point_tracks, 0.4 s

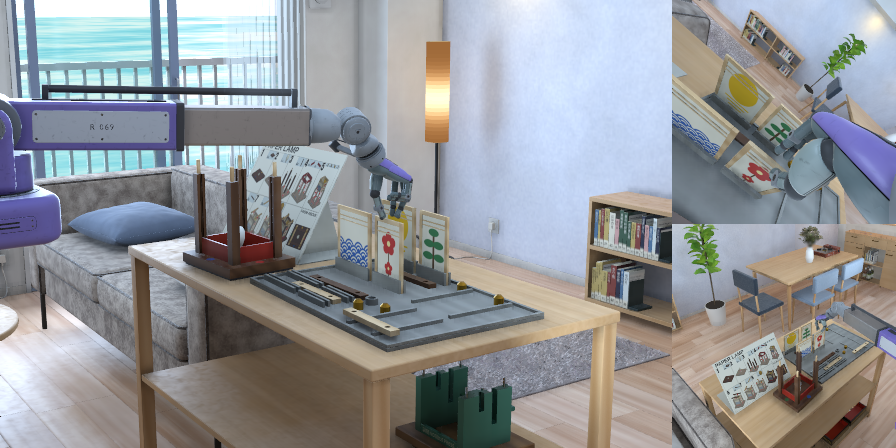R 118 -26 2218, 0 98 21, 82 -12 56, 20, tips 15 30 122, 23 65 123, 6 65 123, -9 32 78, -18 32 70. Base. Camera 1399, -1 -98 -21
0: (388.5, 157.6, 2.193)
1: (380.9, 212.2, 2.207)
2: (395.0, 210.2, 2.229)
3: (0.015, 0.030, 0.122)
4: (0.023, 0.065, 0.123)
5: (0.006, 0.065, 0.123)
6: (-0.009, 0.032, 0.078)
7: (-0.018, 0.032, 0.070)
base: (0.000, 0.000, 0.000)

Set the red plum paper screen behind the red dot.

0: (388.2, 165.9, 2.197)
1: (380.6, 220.4, 2.210)
2: (394.7, 218.3, 2.232)
4: (0.023, 0.064, 0.123)
6: (-0.009, 0.031, 0.077)
7: (-0.018, 0.032, 0.071)
